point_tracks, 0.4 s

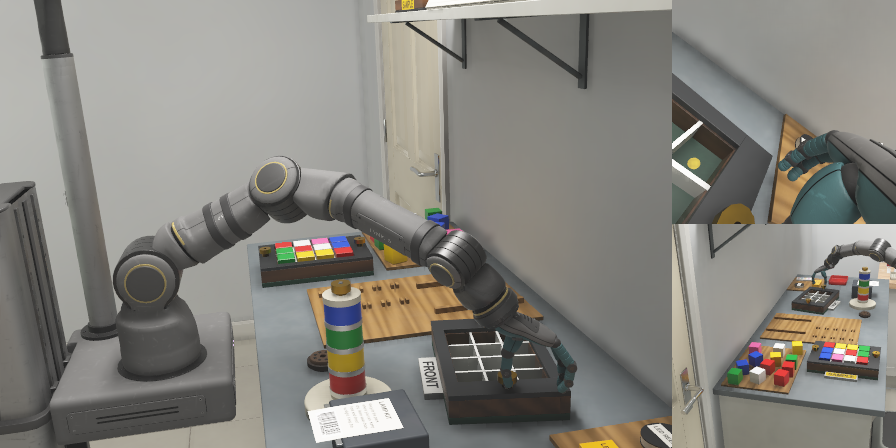R 283 224 989, 7 96 28, 98 -1 -21, 60, tips 11 4 105, 18 77 106, 4 77 106. Base. Camera 1493, -7 -96 -28
0: (534.3, 302.1, 0.955)
1: (504.1, 378.6, 0.998)
2: (562.5, 380.9, 0.981)
3: (0.011, 0.004, 0.105)
4: (0.018, 0.077, 0.106)
5: (0.004, 0.077, 0.106)
base: (0.000, 0.000, 0.000)

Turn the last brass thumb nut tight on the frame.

0: (529.2, 295.0, 0.981)
1: (498.6, 369.8, 1.024)
2: (558.0, 372.1, 1.006)
3: (0.015, 0.000, 0.104)
4: (0.018, 0.076, 0.106)
5: (0.004, 0.076, 0.106)
